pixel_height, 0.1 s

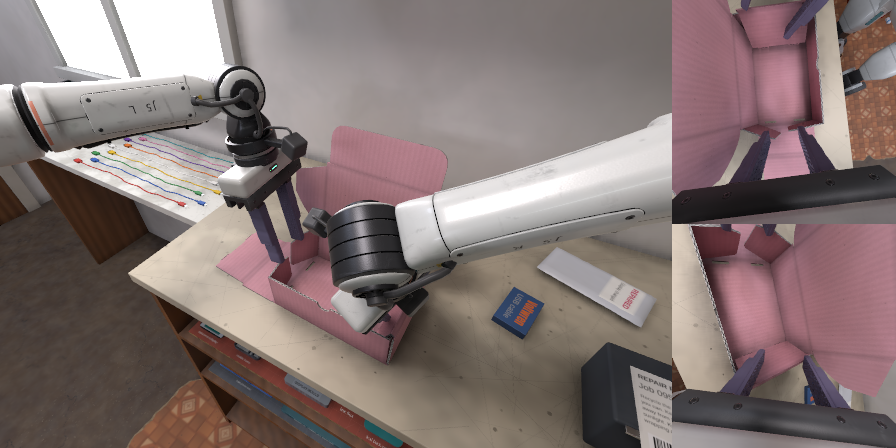R 98 393 303, 28 83 47, 71 -51 49, 70. L -86 390 408, 16 99 -6, -47 3 -88, 51. Base. Camera 471, 0 64 76, 100 0 0

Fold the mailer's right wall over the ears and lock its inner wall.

R400297066499500499499 L285251064498500502501 B500500500
